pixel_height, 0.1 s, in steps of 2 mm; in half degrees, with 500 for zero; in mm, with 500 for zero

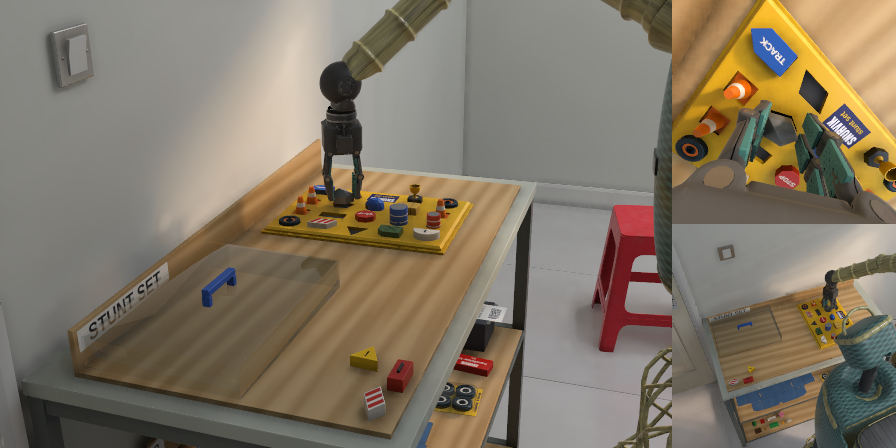R -5 655 1786, -1 100 0, 99 1 11, 43. Camera 1512, -1 38 92, 100 3 0

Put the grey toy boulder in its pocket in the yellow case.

R342189426500500500492
